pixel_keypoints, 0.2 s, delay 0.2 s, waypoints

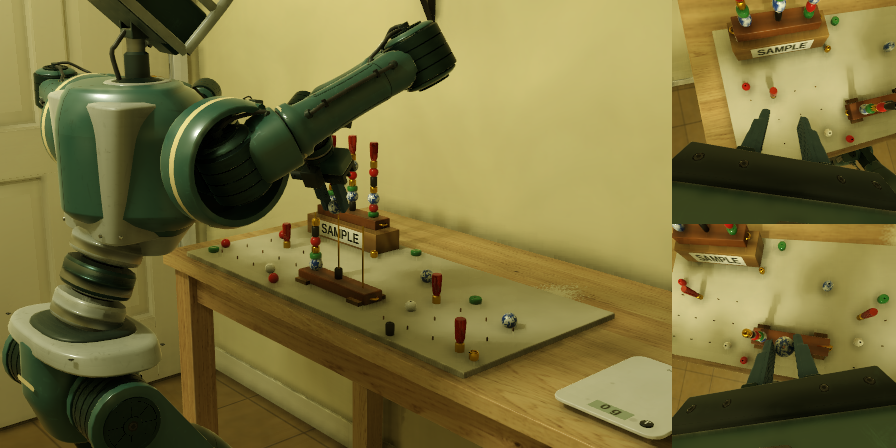R -2 -37 1678, 26 72 64, 87 12 -49, 25. L -166 -94 1922, 49 80 36, 25 27 -93, 39. Base. Camera 590, -1 -96 -26

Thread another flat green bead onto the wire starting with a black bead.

R484396506491467505511471507 L426377499458450505450442501 B500500500
